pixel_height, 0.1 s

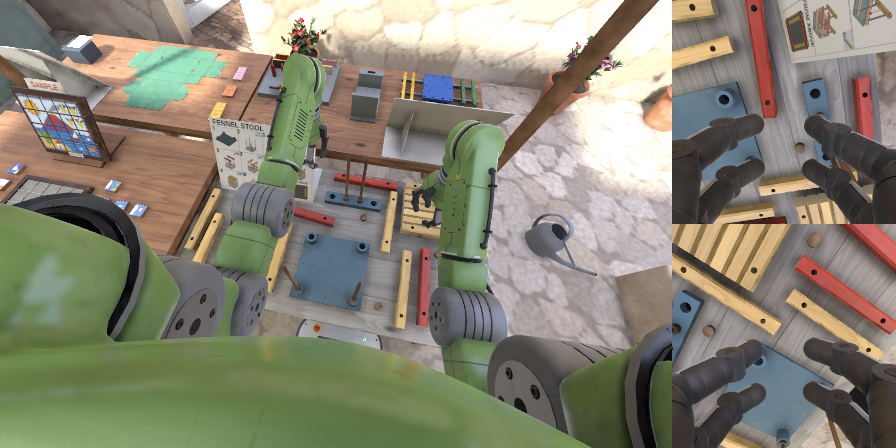R 251 588 324, -1 100 -1, 38 0 -92, 28, tips 19 -22 146, 18 22 146, -18 22 147, -18 -22 146. L -71 586 519, -1 100 -1, 44 1 90, 28, tips 18 22 147, 18 -22 147, -18 -22 146, -18 22 146. Base. Camera 916, 0 90 44, 100 0 0

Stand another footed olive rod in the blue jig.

R445209338500516499500t500499500i500500501m500500499r500500500 L328150329502511500500t500500500i500500500m500500501r500500501 B500500500
